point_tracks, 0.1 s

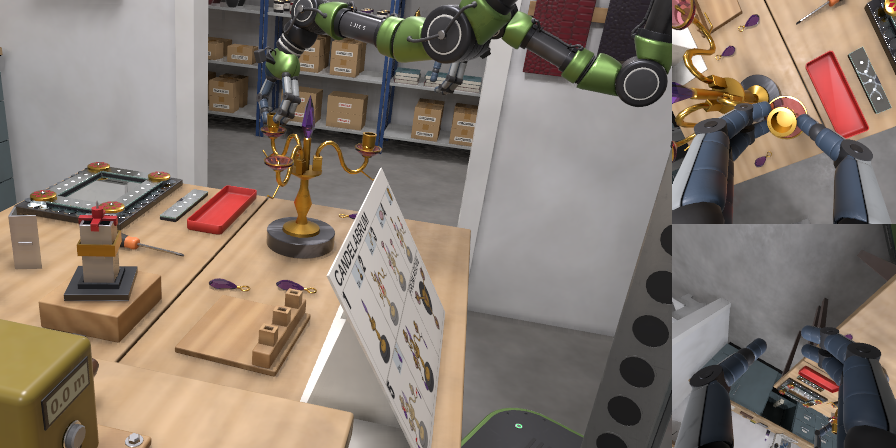R 265 -365 1630, -39 71 58, 25 69 -68, 38, tips 0 -28 146, 12 27 146, -12 27 146. L -137 -237 1396, -17 99 0, -73 -12 67, 28, tips 0 23 145, 12 -22 147, -12 -22 147. Base. Camera 602, 9 -91 -39
0: (461.4, 40.9, 1.560)
1: (433.7, 75.7, 1.650)
2: (441.8, 87.9, 1.610)
3: (0.000, -0.028, 0.146)
4: (0.012, 0.027, 0.146)
5: (-0.012, 0.027, 0.146)
10: (282.2, 62.4, 1.396)
11: (265.8, 115.7, 1.412)
12: (280.1, 116.0, 1.380)
13: (0.000, 0.023, 0.145)
14: (0.012, -0.022, 0.147)
15: (-0.012, -0.022, 0.147)
base: (0.000, 0.000, 0.000)

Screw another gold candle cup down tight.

0: (461.4, 40.9, 1.560)
1: (433.7, 75.8, 1.649)
2: (441.7, 87.8, 1.611)
3: (0.000, -0.027, 0.146)
10: (283.5, 62.6, 1.395)
11: (267.6, 115.8, 1.409)
12: (278.5, 116.1, 1.381)
13: (0.000, 0.018, 0.145)
14: (0.012, -0.017, 0.147)
15: (-0.012, -0.017, 0.147)
